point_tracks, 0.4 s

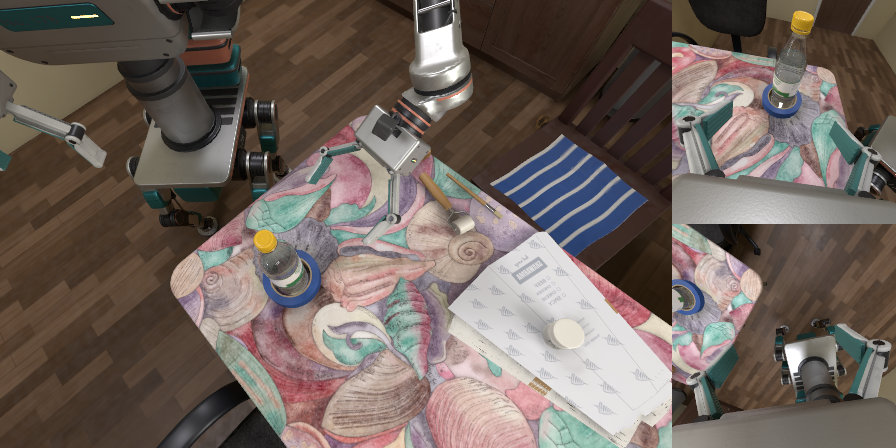R -424 -92 537, 9 42 90, -100 1 9, 144. L 1 -22 618, -58 73 35, -62 -68 38, 144. Camera 686, -9 -42 -90
0: (-28.1, 104.4, 0.429)
1: (103.5, 160.1, 0.530)
2: (2.9, 163.5, 0.545)
10: (379.4, 155.1, 0.575)
11: (307.7, 180.2, 0.649)
12: (367.0, 243.9, 0.586)

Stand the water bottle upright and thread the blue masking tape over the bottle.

done
